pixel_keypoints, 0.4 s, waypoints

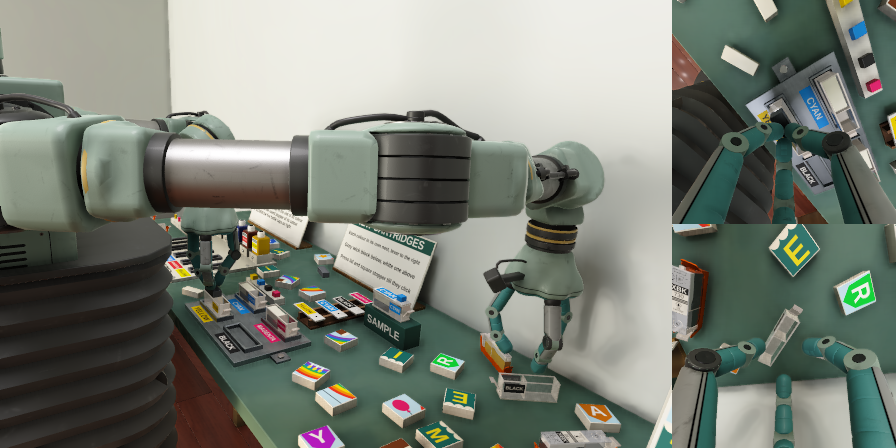R 265 172 661, -5 96 26, 3 -26 96, 45, tips 0 -30 147, 26 15 147, -26 15 147. L -219 97 854, -4 96 28, 84 -12 54, 5, tips 0 9 147, 8 -5 147, -11 -6 147. Base. Camera 390, 5 -96 -26

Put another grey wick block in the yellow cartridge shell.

R706563500699704503685670497t500500500i500500500m500500500 L376491508382587503371590507t500495500i496503499m507504500 B500500500
